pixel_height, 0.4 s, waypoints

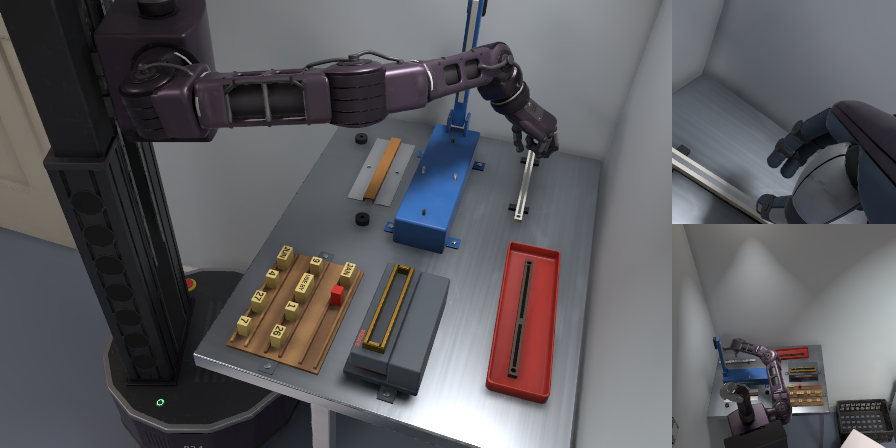R 352 686 928, 5 99 14, 94 0 -34, 21, tips 12 22 104, 20 56 105, 6 56 105, -8 34 55, -18 33 50. Base. Camera 778, 0 68 73, 100 0 0

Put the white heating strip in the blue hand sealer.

R526175025489498504499t500501500i500500500m500500500r500500500l501500500 B500500500
